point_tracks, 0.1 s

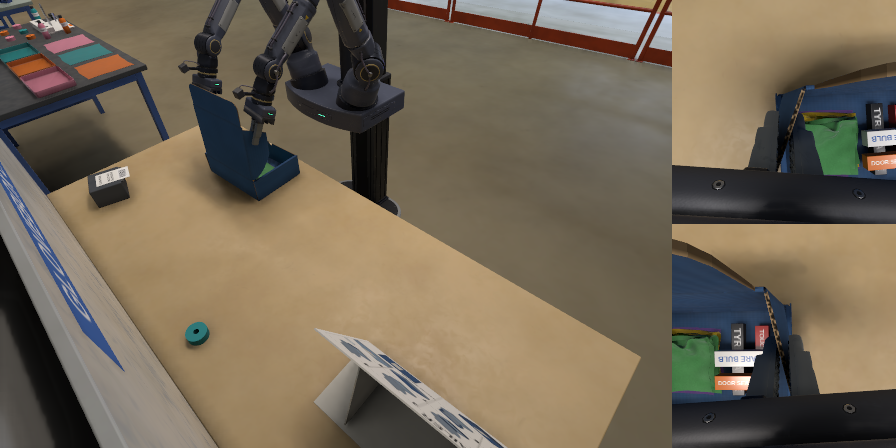R -469 -406 1369, -17 88 44, -78 -39 49, 8. L -263 -269 1213, -28 84 47, -63 -53 57, 9. Base. Camera 1675, -6 -71 -70
0: (206.2, 76.0, 1.317)
1: (207.7, 111.9, 1.362)
2: (203.0, 110.0, 1.376)
10: (260.2, 102.1, 1.157)
11: (250.8, 137.2, 1.221)
12: (255.3, 140.8, 1.205)
base: (0.000, 0.000, 0.000)

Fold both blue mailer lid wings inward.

0: (208.8, 76.6, 1.316)
1: (208.2, 112.4, 1.359)
2: (204.0, 110.1, 1.375)
10: (260.9, 101.5, 1.171)
11: (249.8, 137.0, 1.224)
12: (255.2, 140.3, 1.210)
base: (0.000, 0.000, 0.001)
